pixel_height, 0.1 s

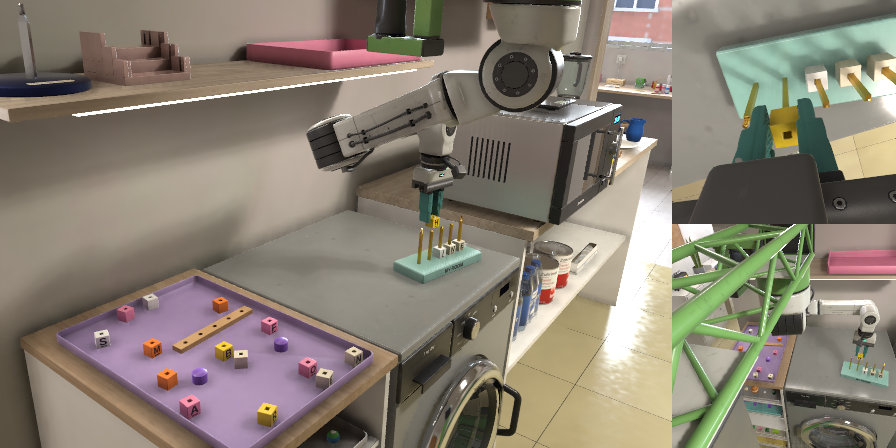R 243 484 1357, 0 100 0, 76 0 66, 23. Base. Camera 624, 1 35 94, 100 -3 0

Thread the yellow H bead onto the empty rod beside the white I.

R428220127500500500491 B500500500
